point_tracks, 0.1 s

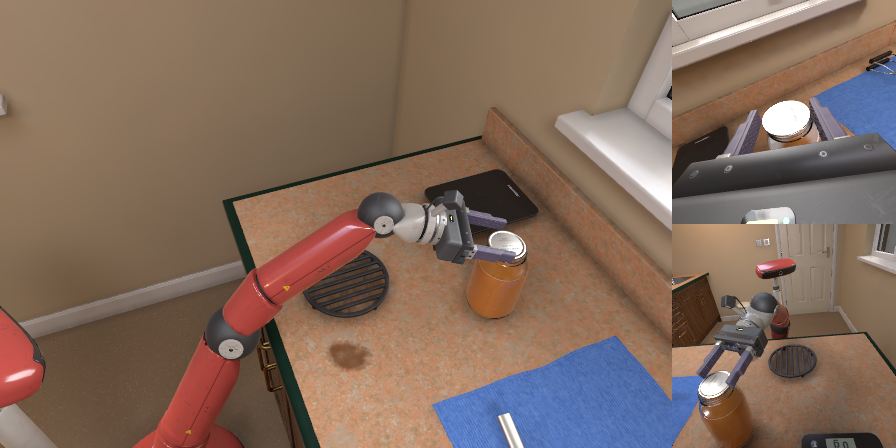R 289 27 926, 97 19 18, -1 72 -69, 66. Camera 1791, 0 -69 -72
0: (437.1, 225.7, 0.905)
1: (496.5, 220.6, 0.956)
2: (506.5, 257.5, 0.897)

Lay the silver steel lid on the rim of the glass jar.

0: (438.9, 228.6, 0.909)
1: (498.2, 224.0, 0.959)
2: (507.9, 258.9, 0.902)
